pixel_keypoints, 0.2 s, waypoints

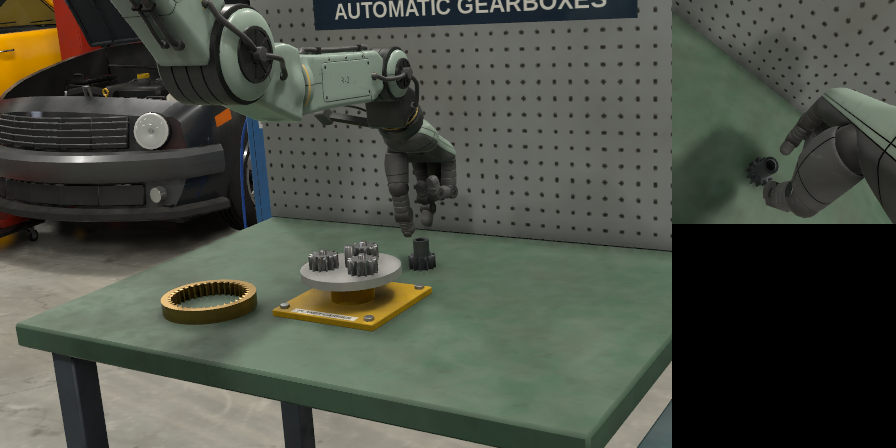R 121 -6 1488, 7 97 24, 53 -24 81, 23, tips 20 27 148, 20 86 150, 8 52 90, -13 49 80. Base. Camera 456, -8 -96 -25

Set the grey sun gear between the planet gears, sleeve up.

R579393509576516509590504511t500500500i500499500m500500500r500500499 B500500500
